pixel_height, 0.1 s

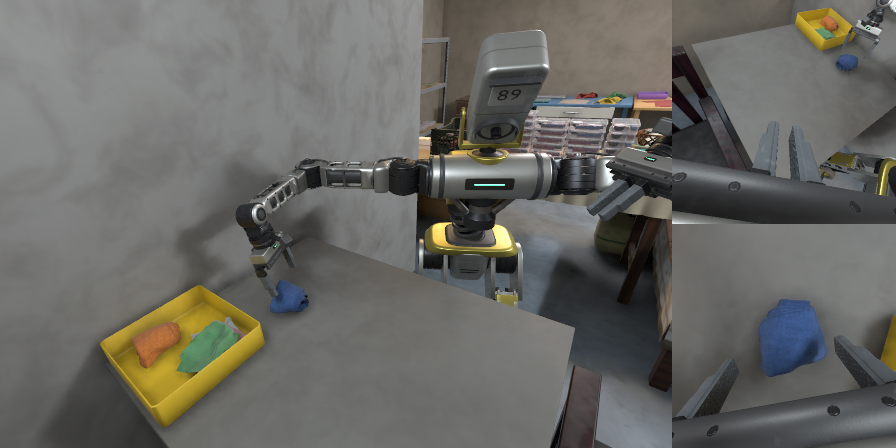R -197 543 756, 23 97 3, -32 10 -94, 110. L 459 289 539, -76 64 -13, -17 0 99, 14. Base. Camera 637, -4 45 89, 100 8 0

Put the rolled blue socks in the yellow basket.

R282277091500500500500 L600210348 B500500500
